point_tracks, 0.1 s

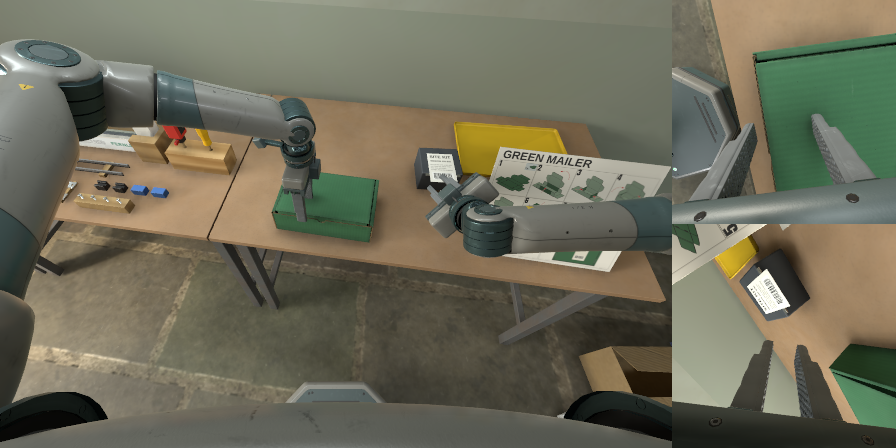R 246 -92 734, 1 -40 92, -69 67 29, 26. L -80 -48 800, 0 56 83, 15 -82 56, 66. Base. Head 0 56. Camera 739, 0 -56 -83
0: (455.9, 201.4, 0.624)
1: (445.7, 177.6, 0.727)
2: (430.5, 191.2, 0.740)
10: (299.8, 172.4, 0.701)
11: (307.5, 192.2, 0.824)
12: (300.6, 218.0, 0.776)
base: (0.000, 0.000, 0.000)
head: (-0.001, 0.978)

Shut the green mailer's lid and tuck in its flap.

0: (465.3, 188.9, 0.635)
1: (450.9, 170.3, 0.743)
2: (440.6, 187.2, 0.756)
10: (301.9, 172.2, 0.716)
11: (308.3, 195.4, 0.835)
12: (301.3, 219.2, 0.782)
head: (-0.001, 0.977)
